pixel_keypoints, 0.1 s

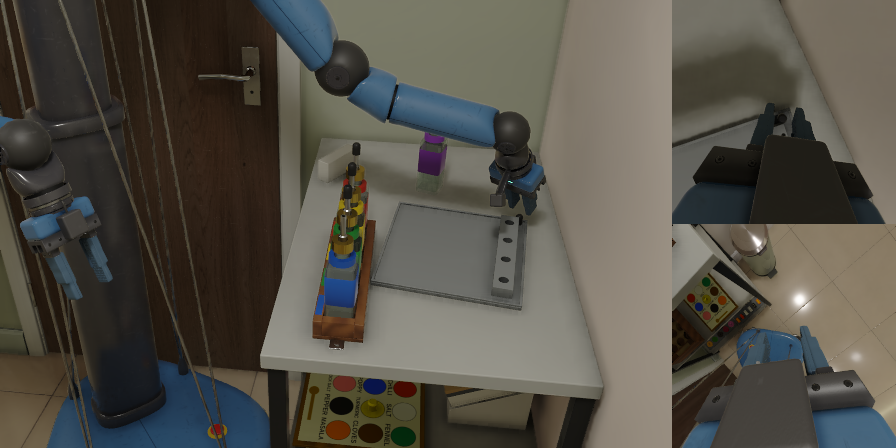R -376 89 1098, 32 91 28, -60 42 -68, 45. L 378 -42 1470, 31 55 78, 74 38 -56, 28. Base. Camera 807, 2 -84 -54

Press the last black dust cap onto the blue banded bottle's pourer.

R219479500 L676427506 B500500500
